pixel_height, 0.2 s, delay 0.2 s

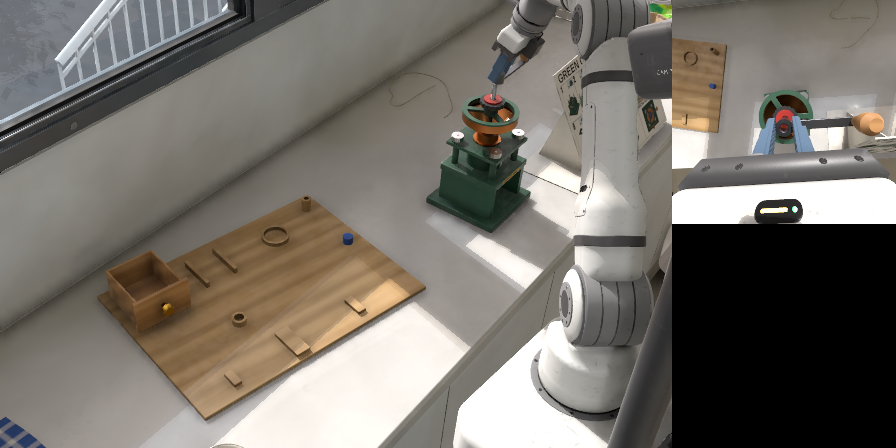R 341 903 1581, -27 94 20, 62 1 79, 23. Base. Camera 1233, 1 64 77, 100 -2 0

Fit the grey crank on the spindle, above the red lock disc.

R495073323500500500477 B500500500
